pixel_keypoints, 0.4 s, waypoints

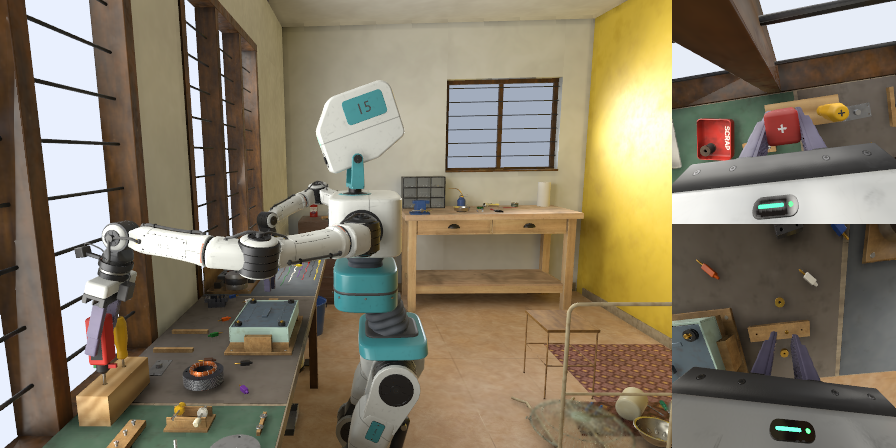R -252 240 1696, 2 99 15, 29 -15 95, 27. L -532 270 995, -28 95 16, 4 -15 99, 42. Base. Camera 576, -2 -99 -15

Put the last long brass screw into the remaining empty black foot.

R433551507432598507437593507 L274603499270671495258685505 B500500500
